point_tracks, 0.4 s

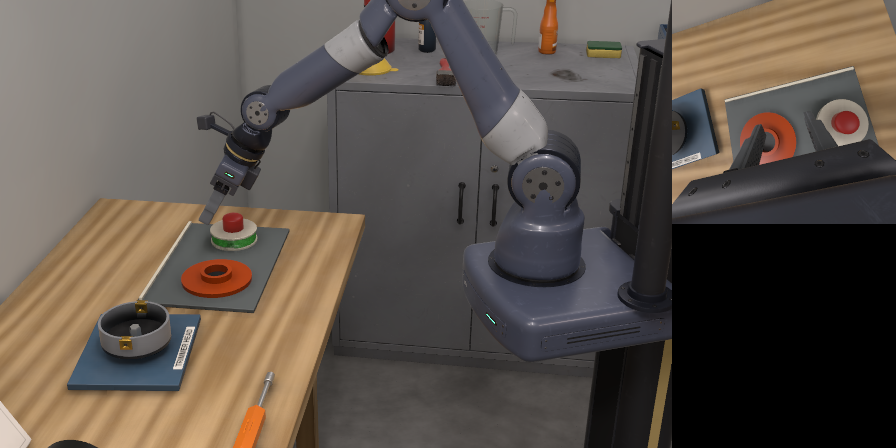R -226 -27 1723, -48 76 44, 11 -44 89, 55. Base. Camera 864, -2 -89 -45
0: (238.5, 155.3, 1.670)
1: (204.9, 217.2, 1.689)
2: (214.2, 199.2, 1.756)
base: (0.000, 0.000, 0.000)

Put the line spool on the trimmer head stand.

0: (254.0, 146.7, 1.742)
1: (221.3, 205.9, 1.762)
2: (230.4, 188.9, 1.829)
